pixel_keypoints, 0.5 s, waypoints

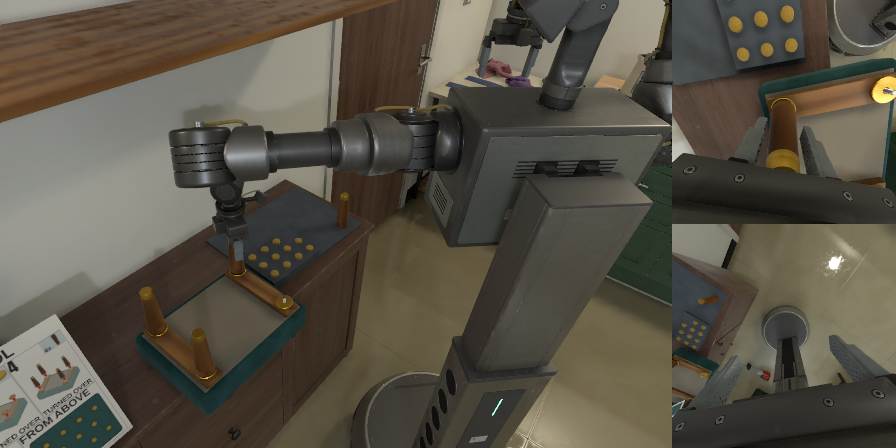R 425 -385 1115, -6 77 64, 99 -4 14, 110. L -260 66 1142, -6 77 64, 46 59 -66, 43. Base. Camera 970, 6 -77 -64

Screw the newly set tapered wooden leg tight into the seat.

R681197500 L395483500411537520387535481 B500500500
